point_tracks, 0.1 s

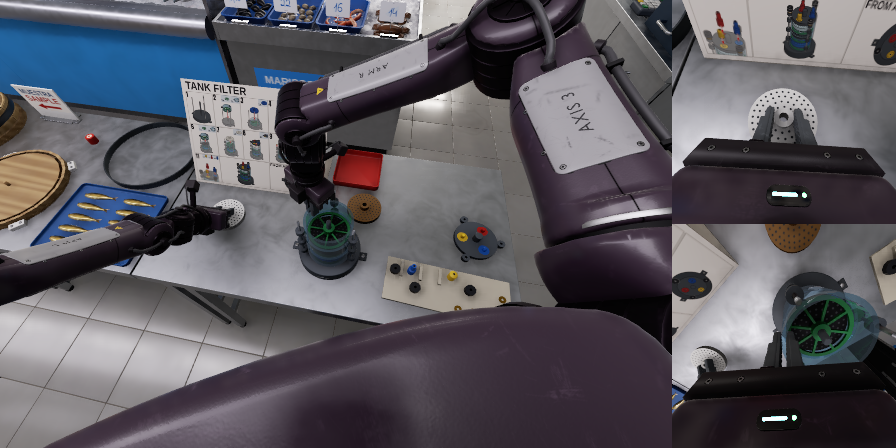R -57 -37 680, 0 52 86, 71 60 -36, 6. L -329 -39 824, 13 -22 97, 98 16 -9, 27. Base. Head -17 58. Camera 713, 0 -52 -85
0: (307.4, 175.3, 0.578)
1: (308.0, 204.9, 0.685)
2: (315.2, 211.1, 0.676)
10: (199.5, 218.0, 0.708)
11: (231.3, 211.0, 0.822)
12: (216.3, 208.5, 0.827)
base: (0.000, 0.000, 0.000)
head: (-0.295, 1.018)

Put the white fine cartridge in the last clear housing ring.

0: (307.5, 175.5, 0.578)
1: (306.1, 203.4, 0.688)
2: (317.2, 212.8, 0.673)
10: (199.4, 218.0, 0.708)
11: (230.0, 210.8, 0.823)
12: (217.6, 208.7, 0.826)
